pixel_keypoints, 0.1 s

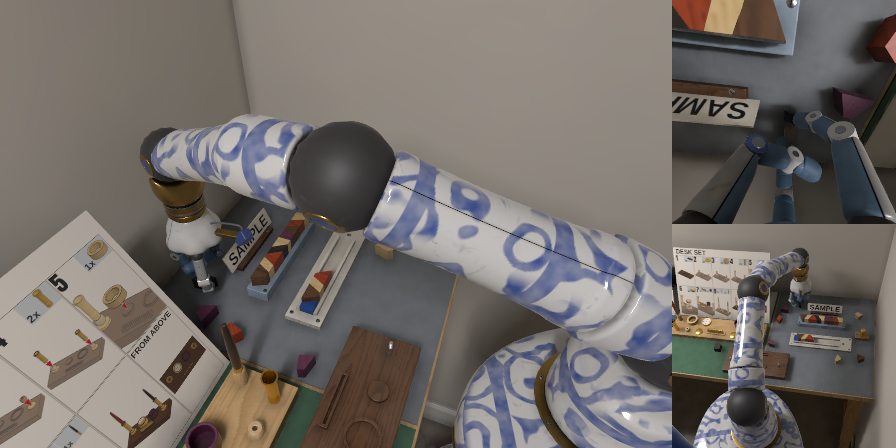R -226 89 770, 1 74 68, -72 48 -51, 31, tips 0 28 102, 18 10 148, -18 10 147. Base. Camera 606, -2 -74 -67

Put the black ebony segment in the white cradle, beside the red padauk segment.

R354493490379560487361576496t500500500i495500499m505499499 B500500500
